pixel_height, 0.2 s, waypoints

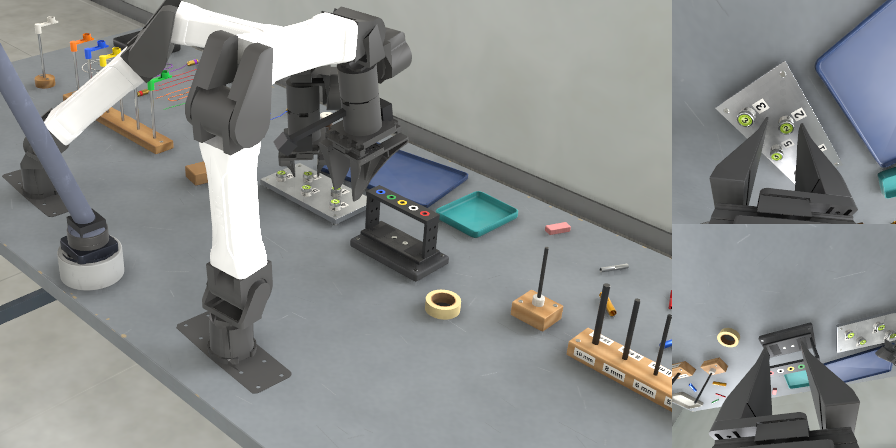R 35 722 1328, 13 99 11, -64 0 77, 42. L -32 848 1627, 4 100 0, 100 -4 2, 40. Camera 885, 1 51 86, 100 -3 0

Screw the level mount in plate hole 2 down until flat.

R345187163 L307169039492458494500
